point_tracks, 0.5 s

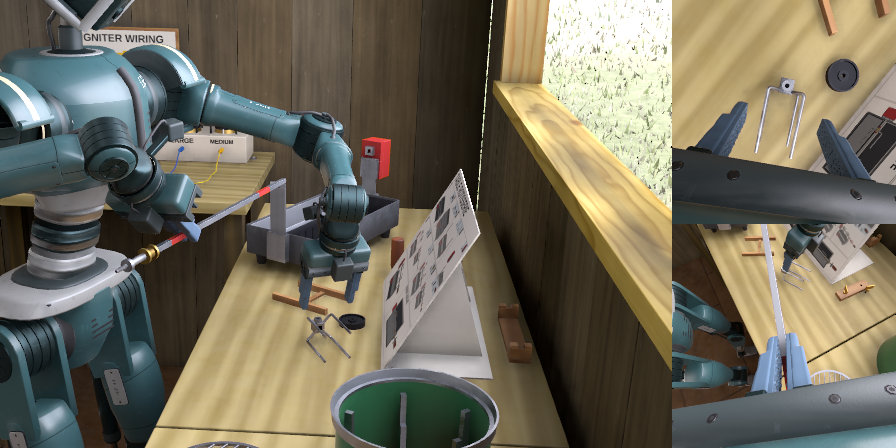R -207 11 1217, 32 48 82, 92 5 -38, 7. L -16 131 1555, -15 79 59, 92 -10 37, 76. Base. Camera 705, 2 -95 -31
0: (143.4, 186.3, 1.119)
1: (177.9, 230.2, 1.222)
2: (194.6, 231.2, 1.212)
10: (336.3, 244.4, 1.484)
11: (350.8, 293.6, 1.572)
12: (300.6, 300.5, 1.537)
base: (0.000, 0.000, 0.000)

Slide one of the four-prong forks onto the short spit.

0: (143.1, 186.2, 1.118)
1: (179.9, 229.9, 1.221)
2: (192.4, 230.6, 1.213)
10: (336.1, 254.4, 1.490)
11: (350.6, 303.3, 1.578)
12: (300.5, 310.2, 1.543)
